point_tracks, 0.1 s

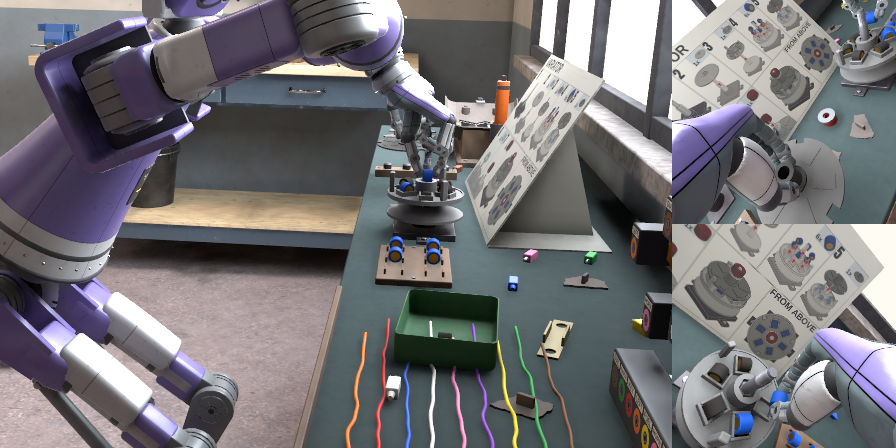R 143 -87 1308, -4 99 15, 99 5 -9, 2, tips 15 35 124, 16 60 125, 7 44 63, -10 42 56. L 139 -175 1610, -3 96 29, -83 -18 53, 16, tips 15 -30 124, 23 -61 126, 7 -61 125, -10 -43 55. Base. Camera 400, 2 -96 -29
0: (430.5, 90.4, 1.290)
1: (419.2, 167.4, 1.309)
2: (433.5, 168.0, 1.307)
3: (0.015, 0.035, 0.124)
4: (0.016, 0.060, 0.125)
5: (0.007, 0.044, 0.063)
6: (-0.010, 0.042, 0.056)
10: (410.0, 69.6, 1.575)
11: (398.8, 131.1, 1.619)
12: (415.0, 133.4, 1.600)
13: (0.015, -0.030, 0.124)
14: (0.023, -0.061, 0.126)
15: (0.007, -0.061, 0.125)
16: (-0.010, -0.043, 0.055)
base: (0.000, 0.000, 0.000)

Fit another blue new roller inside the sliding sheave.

0: (429.2, 98.9, 1.293)
1: (418.5, 175.5, 1.312)
2: (431.6, 176.1, 1.310)
3: (0.016, 0.045, 0.121)
4: (0.017, 0.051, 0.122)
6: (-0.010, 0.042, 0.055)
10: (409.9, 68.9, 1.575)
11: (402.0, 131.0, 1.615)
12: (411.6, 132.3, 1.603)
13: (0.017, -0.050, 0.117)
14: (0.022, -0.053, 0.122)
15: (0.006, -0.049, 0.119)
